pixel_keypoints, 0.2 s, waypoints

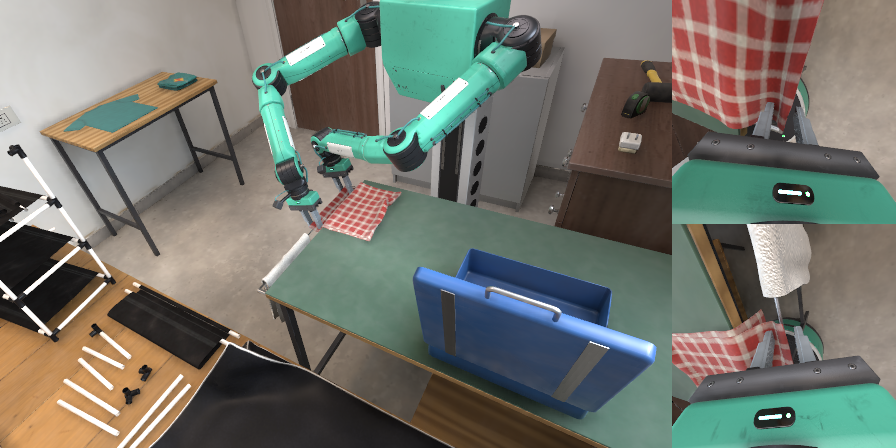R -71 1 1378, 37 80 47, -77 -2 64, 30. L 38 -124 1504, 38 80 47, -77 -1 64, 30. Base. Camera 1610, -11 -75 -65

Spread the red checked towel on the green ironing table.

R464455500483499502474499497 L497407500505449498513448502 B500500500
